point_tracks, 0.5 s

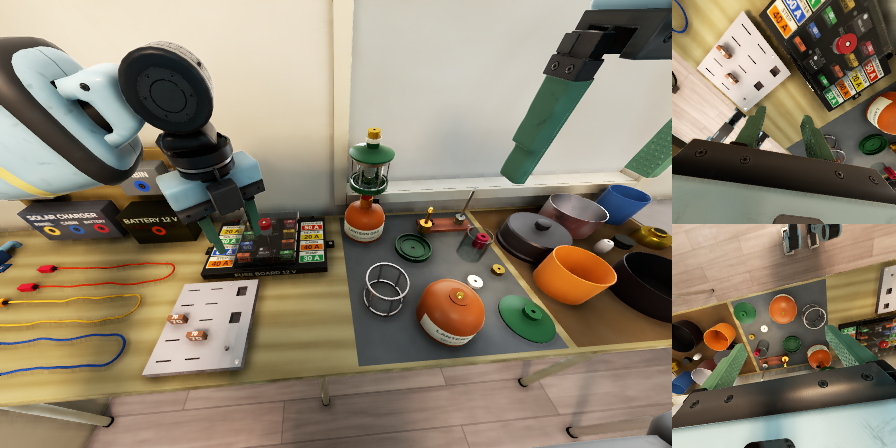R 210 -51 188, 0 73 68, -100 6 -6, 110. L -159 19 361, 0 73 68, 75 -45 49, 50. Base. Camera 453, 0 -73 -68
0: (779.2, -70.9, 0.106)
1: (656.2, 158.7, 0.192)
2: (512.3, 165.0, 0.184)
10: (207.8, 167.6, 0.280)
11: (256.5, 224.9, 0.378)
12: (214.9, 245.5, 0.345)
base: (0.000, 0.000, 0.000)

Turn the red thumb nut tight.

done
